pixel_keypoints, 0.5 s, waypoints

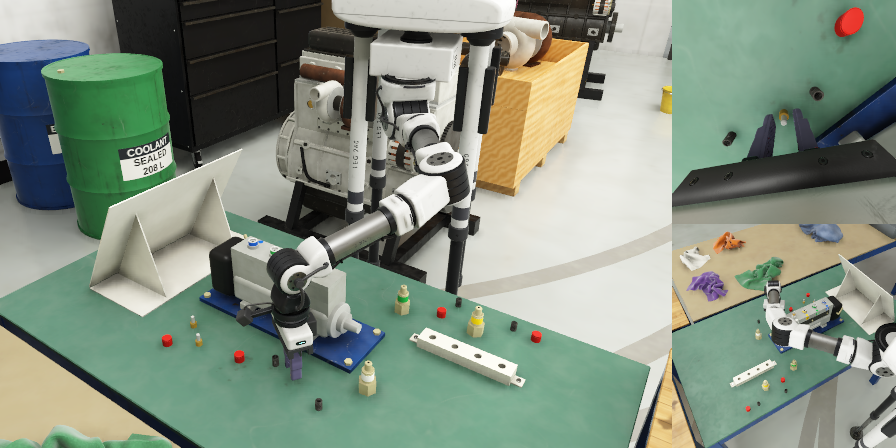R -83 277 1106, -1 87 49, -36 -46 81, 26. Base. Camera 809, 1 -87 -48

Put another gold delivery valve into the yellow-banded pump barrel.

R455639500458716509455706490
